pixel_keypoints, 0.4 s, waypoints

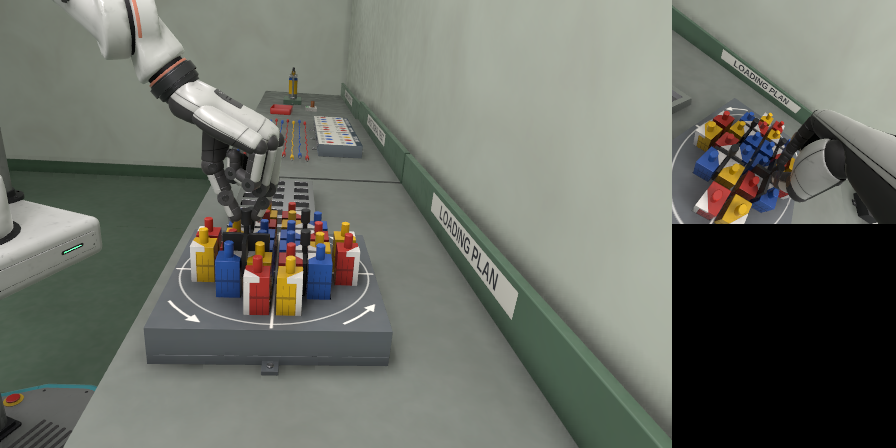R -133 -22 707, -2 92 39, 100 -1 8, 3, tips 22 49 176, 23 81 178, 9 64 89, -15 60 80, -31 60 72. Camera 443, 7 -92 -37

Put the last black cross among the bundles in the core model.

R407369505405486505418486504t501512497i502489496m500500500r500500500l501499500
